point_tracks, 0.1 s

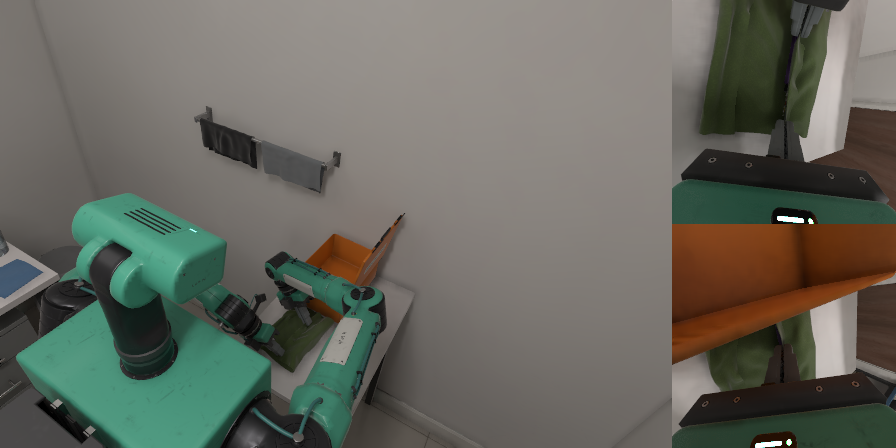R -94 311 1269, 37 88 30, 75 -9 -65, 2. L -169 379 1172, 53 68 50, 75 -9 -65, 2. Base. Camera 1063, 10 -79 -61
0: (290.8, 288.9, 1.233)
1: (303.6, 319.5, 1.277)
2: (308.4, 320.0, 1.262)
10: (252.5, 328.2, 1.111)
11: (280.4, 350.8, 1.165)
12: (275.6, 350.0, 1.179)
base: (0.000, 0.000, 0.000)

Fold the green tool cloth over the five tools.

0: (290.1, 288.6, 1.235)
1: (301.6, 319.0, 1.283)
2: (309.0, 319.7, 1.260)
10: (251.7, 328.1, 1.112)
11: (281.0, 351.0, 1.162)
12: (273.5, 349.7, 1.184)
